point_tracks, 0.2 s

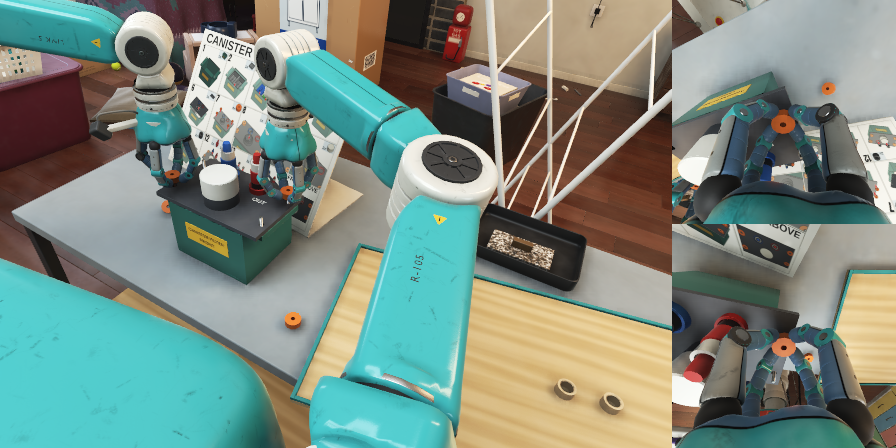R -78 -54 724, -7 77 63, 45 59 -67, 19, tips 0 -17 122, 17 0 122, 0 16 122, -16 0 122. L -274 -82 741, -7 77 64, -99 -11 3, 20, tips 0 16 122, 17 0 122, 0 -17 122, -16 0 122. Base. Camera 566, 6 -77 -63
0: (287.0, 122.7, 0.648)
1: (282.7, 183.5, 0.738)
2: (291.9, 196.5, 0.711)
3: (0.000, -0.017, 0.122)
4: (0.017, 0.000, 0.122)
5: (0.000, 0.016, 0.122)
6: (-0.016, 0.000, 0.122)
10: (157.6, 106.8, 0.664)
11: (159.3, 172.8, 0.741)
12: (182.8, 175.4, 0.740)
13: (0.000, 0.016, 0.122)
14: (0.017, 0.000, 0.122)
15: (0.000, -0.017, 0.122)
16: (-0.016, 0.000, 0.122)
base: (0.000, 0.000, 0.000)

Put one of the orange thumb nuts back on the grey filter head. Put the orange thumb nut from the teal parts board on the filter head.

0: (287.2, 125.8, 0.651)
1: (284.7, 188.4, 0.736)
2: (290.4, 196.5, 0.719)
3: (0.000, -0.010, 0.119)
4: (0.005, 0.000, 0.117)
5: (0.000, 0.005, 0.117)
6: (-0.004, 0.000, 0.117)
10: (158.2, 109.9, 0.667)
11: (164.2, 175.7, 0.744)
12: (178.8, 177.4, 0.743)
13: (0.000, 0.009, 0.119)
14: (0.007, 0.000, 0.118)
15: (0.000, -0.006, 0.118)
16: (-0.005, 0.000, 0.117)
